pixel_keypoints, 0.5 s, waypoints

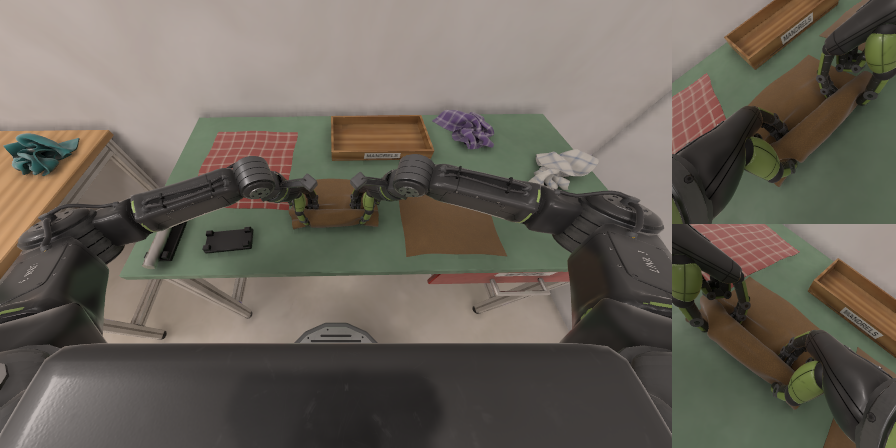R 64 -27 621, -21 70 68, -27 -71 65, 33, tips 15 23 125, 24 71 125, 6 71 126, -10 40 66, -21 39 60. L -73 -24 622, 21 70 68, -26 71 -65, 33, tips 15 -23 124, 24 -70 125, 6 -71 126, -10 -40 66, -22 -39 60. Base. Head 0 58. Camera 1389, 0 -53 -85

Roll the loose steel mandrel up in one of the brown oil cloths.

R534422525523489498518476497t501502500i500500500m500500500r500501500l501500500 L461423524469492486477474506t500500500i500500500m500500499r500500500l500500500 B500500500
